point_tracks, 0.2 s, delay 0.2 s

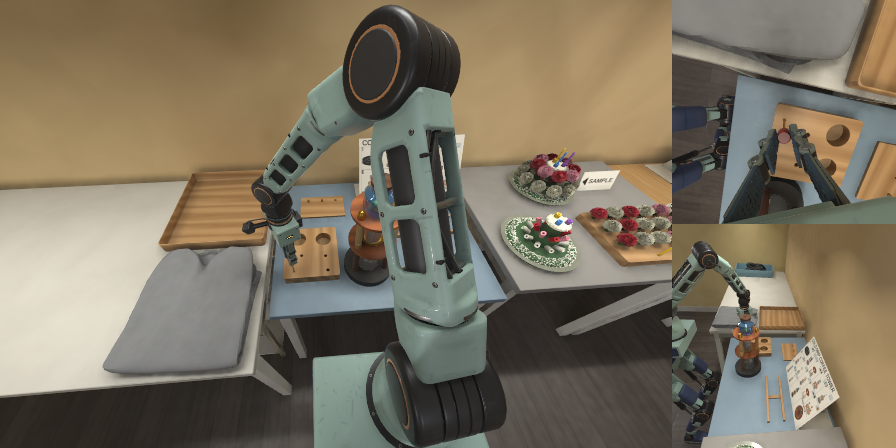R -141 99 740, -1 64 77, -53 -65 54, 21. Base. Camera 763, 0 -64 -76
0: (283.0, 231.1, 0.648)
1: (292.1, 260.1, 0.729)
2: (286.4, 250.4, 0.752)
base: (0.000, 0.000, 0.000)

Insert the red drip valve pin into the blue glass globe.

0: (282.7, 229.9, 0.645)
1: (291.4, 258.5, 0.727)
2: (286.6, 250.2, 0.746)
